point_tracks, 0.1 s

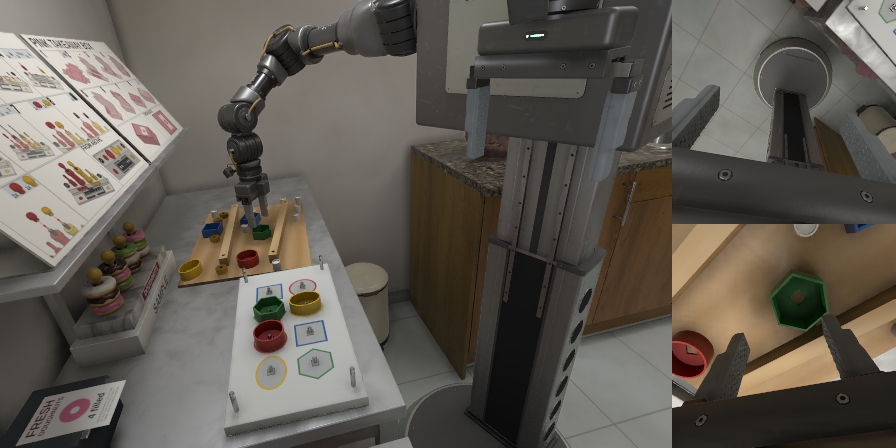R -227 -18 1054, 8 90 44, 29 -44 85, 67. L 193 -69 357, 8 90 44, -61 -30 73, 110. Base. Camera 506, -8 -90 -44
0: (250.0, 177.9, 1.001)
1: (250.3, 223.3, 1.017)
2: (264.3, 210.8, 1.091)
10: (551.2, 15.2, 0.304)
11: (471.4, 144.7, 0.404)
12: (605.5, 166.0, 0.309)
base: (0.000, 0.000, 0.000)

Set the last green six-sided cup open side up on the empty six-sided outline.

0: (251.0, 181.6, 1.027)
1: (251.7, 225.9, 1.042)
2: (264.6, 213.4, 1.117)
10: (551.0, 15.5, 0.304)
11: (471.2, 145.0, 0.404)
12: (605.4, 166.4, 0.309)
base: (0.000, 0.000, -0.001)
